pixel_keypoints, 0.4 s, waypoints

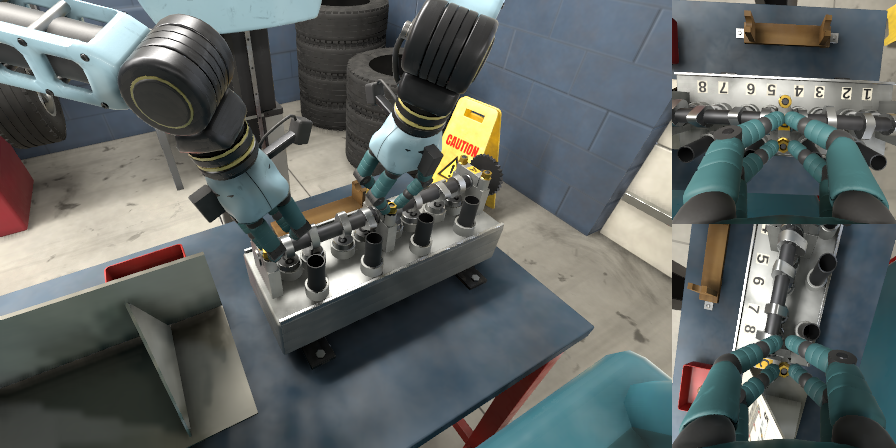R -70 17 456, 22 59 78, 65 50 -57, 2, tips 19 -9 130, 19 9 129, -19 12 131, -19 -13 131. L 71 -42 523, -15 55 82, 86 -34 38, 0, tips 19 8 129, 19 -7 129, -19 -13 131, -19 12 131. Base. Camera 509, 0 -75 -66

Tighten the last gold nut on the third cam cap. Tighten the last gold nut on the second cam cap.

R398408520445519486444534485t500501499i500497499m500492497r500509496 L567360495563453495546452511t500501501i500499500m500504498r500496498 B500500500
